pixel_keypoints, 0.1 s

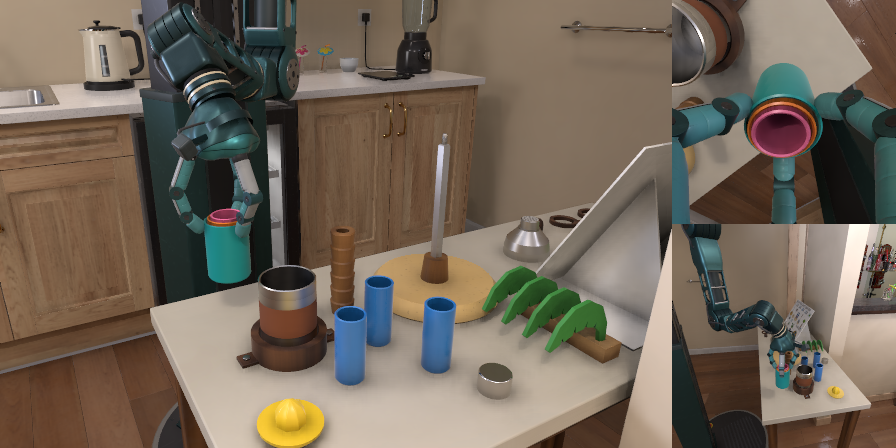R -149 -6 744, -1 93 36, -72 -25 65, 53, tips 0 -35 152, 30 17 153, -30 17 152. Base. Camera 1202, 0 -93 -37

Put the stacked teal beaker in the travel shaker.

R395317452415464461388450450t500516495i479488491m521489492 B500500500
